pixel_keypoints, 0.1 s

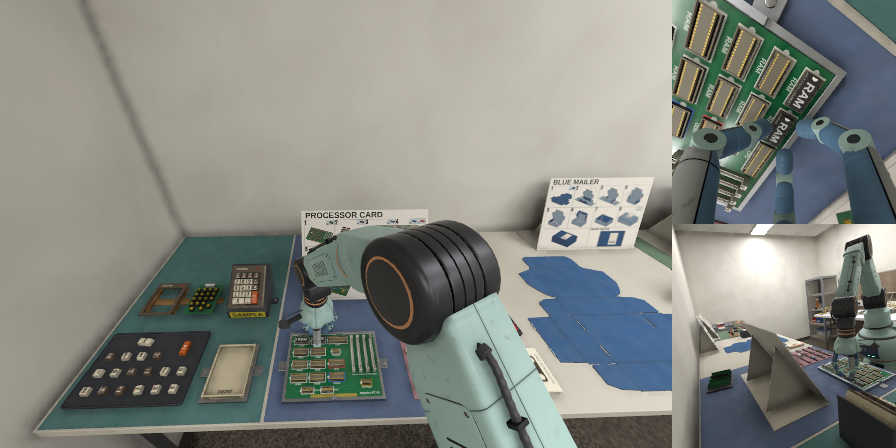R -51 311 707, 0 83 56, -4 -56 83, 29, tips 0 -23 147, 19 11 147, -19 12 146. Base. Camera 690, 0 -83 -56

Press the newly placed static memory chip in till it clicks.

R480620497481671502481652492t500500500i500500500m500500500 B500500500
